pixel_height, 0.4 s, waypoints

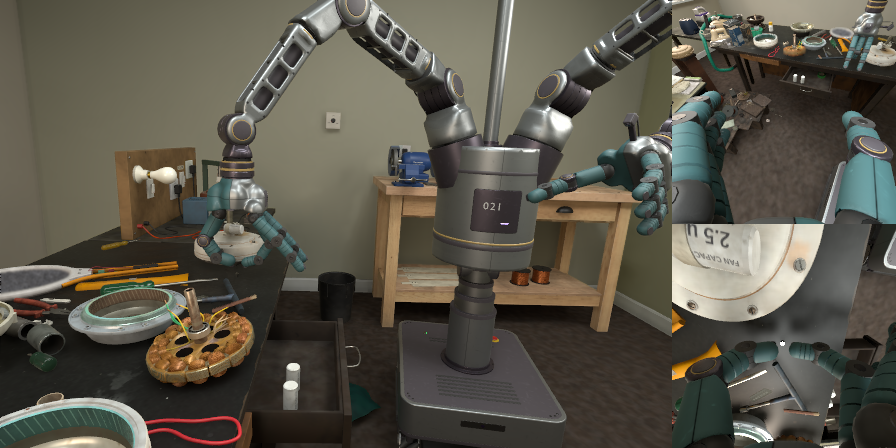R -244 332 988, 0 100 1, 100 0 0, 16, tips 0 -24 208, 37 164 206, 0 20 211, -37 164 206. L 537 108 829, -82 43 -37, -40 3 92, 202, tips 0 120 232, 37 -117 234, 0 -117 234, -37 -117 234. Camera 496, 1 21 98, 100 -4 0

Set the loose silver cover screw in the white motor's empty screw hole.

R237276132500500500499t500501500i500500500m500500500r500500500 L585200388500500500500
